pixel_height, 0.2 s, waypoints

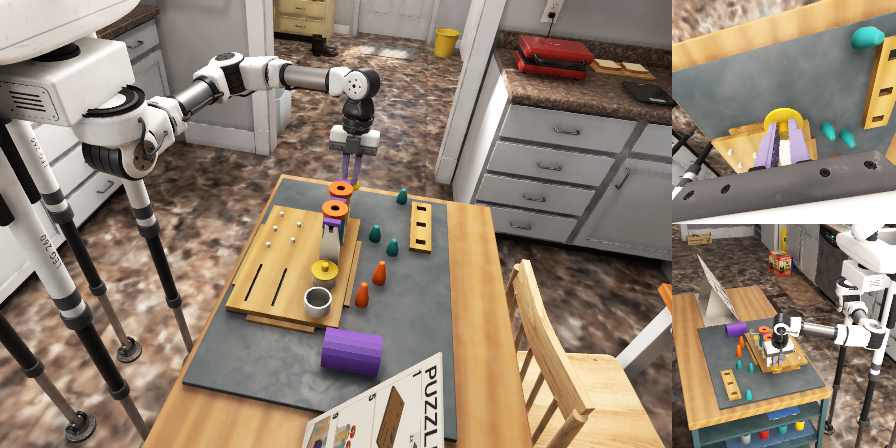R 72 565 823, -4 98 -20, 98 0 -18, 14. Base. Camera 672, 4 66 75, 100 -7 0

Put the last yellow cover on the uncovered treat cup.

R350161158500500500486
